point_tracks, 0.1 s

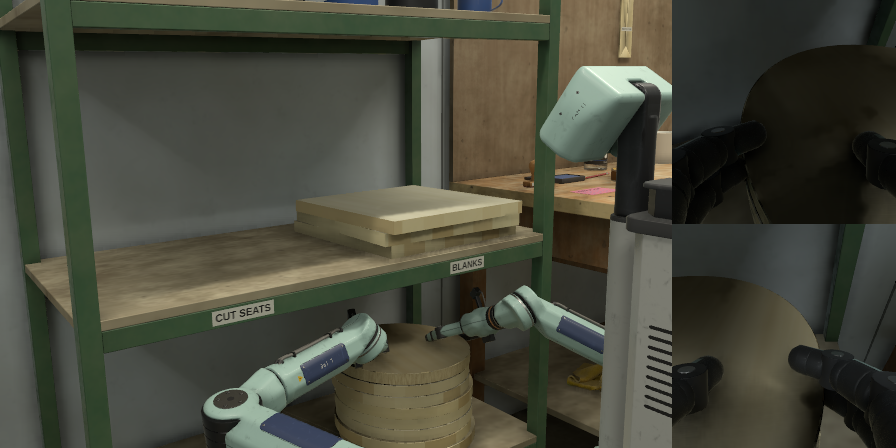R 298 287 1782, -47 34 82, 86 -5 51, 62, tips 0 -58 177, 15 12 175, -15 40 180. L 35 319 1661, -6 30 95, 98 -15 11, 74, tips 0 65 177, 15 -23 178, -15 -40 180. Camera 1162, -3 -98 -19
0: (478.5, 322.5, 1.684)
1: (436.9, 334.7, 1.761)
2: (461.1, 330.7, 1.803)
3: (0.000, -0.058, 0.177)
4: (0.015, 0.012, 0.175)
5: (-0.015, 0.040, 0.180)
10: (353.7, 347.4, 1.547)
11: (368.3, 350.6, 1.666)
12: (330.5, 357.1, 1.656)
13: (0.000, 0.065, 0.177)
14: (0.015, -0.023, 0.178)
15: (-0.015, -0.040, 0.180)

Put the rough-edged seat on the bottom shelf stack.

0: (478.9, 322.4, 1.691)
1: (438.8, 333.2, 1.774)
2: (462.4, 331.5, 1.809)
3: (0.000, -0.068, 0.177)
5: (-0.015, 0.012, 0.174)
10: (348.1, 347.9, 1.549)
11: (364.0, 350.4, 1.668)
12: (325.6, 358.4, 1.658)
13: (0.000, 0.081, 0.174)
14: (0.015, -0.022, 0.178)
15: (-0.015, -0.013, 0.174)
